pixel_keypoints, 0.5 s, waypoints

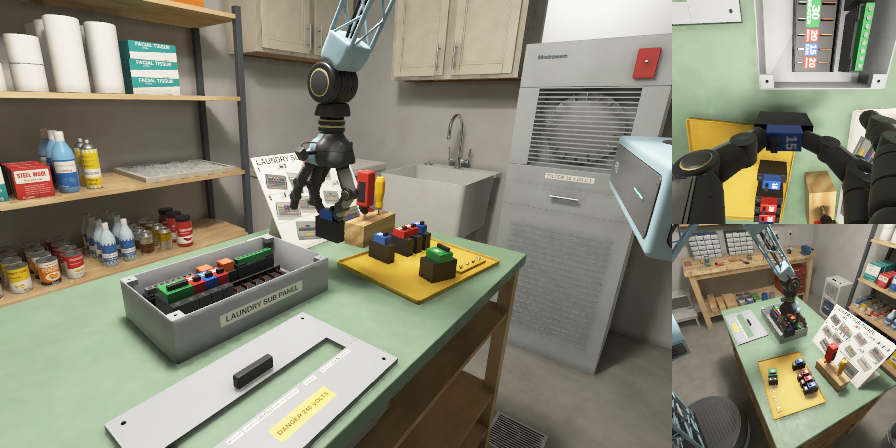R -15 -37 898, -3 94 33, -71 -25 66, 35, tips 0 -30 175, 30 95 176, 0 28 177, -30 94 176. Camera 424, 1 -95 -31

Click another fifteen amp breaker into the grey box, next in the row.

R408411373417499385406493376t500532487i500501500m500452476r500501499
